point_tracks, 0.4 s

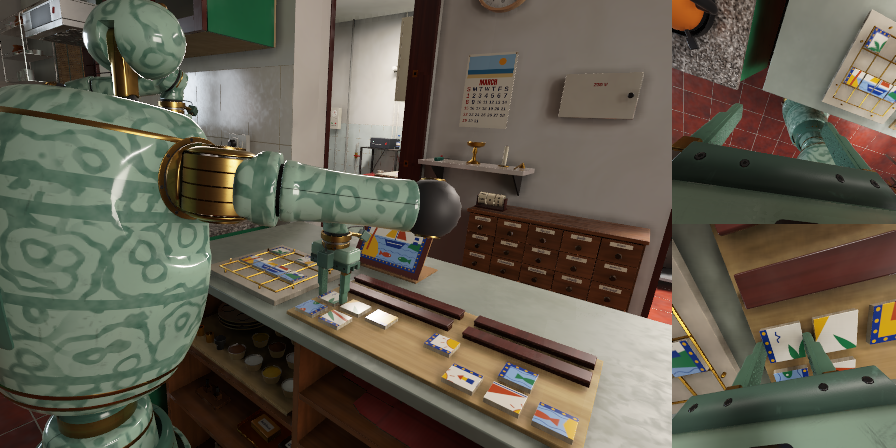R -7 164 889, -6 97 25, 77 21 -60, 51. L -460 -190 1077, -6 97 26, 84 18 -50, 110. Base. Camera 413, 6 -97 -26
0: (334.7, 244.4, 0.858)
1: (320.5, 288.2, 0.910)
2: (343.6, 297.8, 0.867)
10: (171.5, 112.8, 1.046)
11: (188.7, 158.7, 1.044)
12: (159.9, 154.5, 1.110)
base: (0.000, 0.000, 0.000)

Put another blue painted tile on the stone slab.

0: (331.5, 229.4, 0.867)
1: (319.6, 273.6, 0.920)
2: (338.3, 282.4, 0.875)
